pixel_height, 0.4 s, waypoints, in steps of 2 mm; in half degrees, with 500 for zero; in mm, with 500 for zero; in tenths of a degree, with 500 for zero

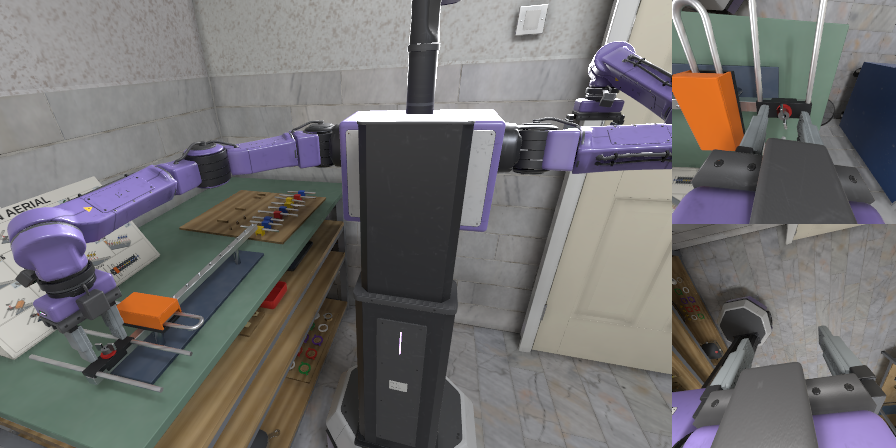R 685 249 896, 0 100 0, 96 0 -28, 94. L -432 418 408, 0 100 0, -41 0 -91, 43. Base. Camera 1315, -2 45 89, 100 5 0

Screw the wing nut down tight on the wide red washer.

R585145533 L102341449500499500457 B500500500
